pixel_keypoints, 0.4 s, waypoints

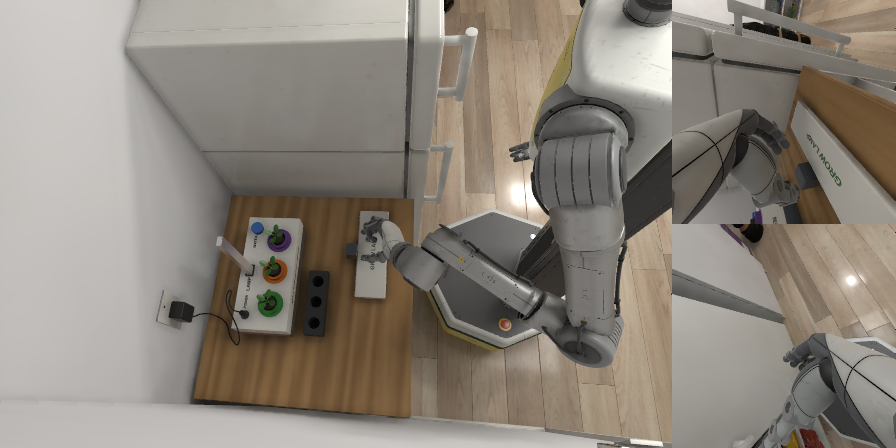R 557 -220 1373, -91 27 32, 27 -21 94, 104, tips 9 -10 133, 25 112 135, 7 113 135, -11 113 131. L 82 54 1160, -61 25 75, -9 92 -38, 54, tips 13 -16 134, 26 -86 136, 7 -86 135, -11 -44 71. Base. Camera 2046, -13 -38 -92

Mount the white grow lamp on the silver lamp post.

R719373500t500500500i500500500m500500500r500500500 L553519523520556521523513523t500500500i500500500r500500500 B500500500
